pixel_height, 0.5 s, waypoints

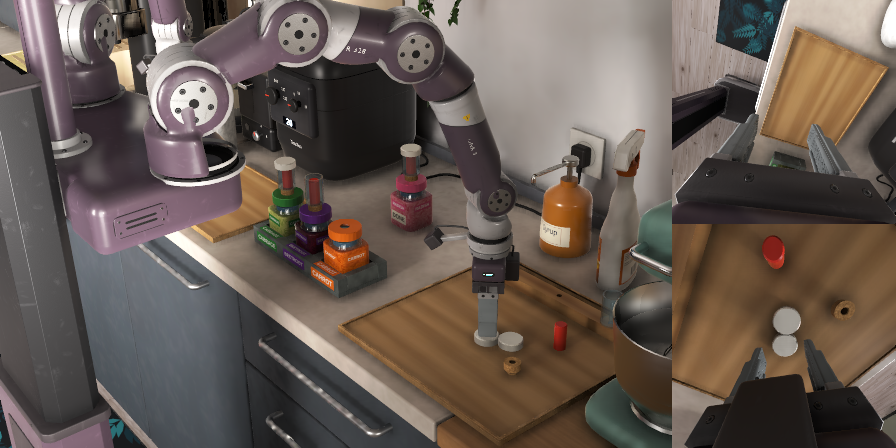R 204 865 1336, 1 100 0, -16 0 -99, 56. L -337 735 1848, -1 100 -1, 70 1 71, 69. Base. Camera 914, -2 46 89, 100 5 0

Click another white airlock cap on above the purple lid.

R486331022500500500500 L184134180499501499500 B500500500
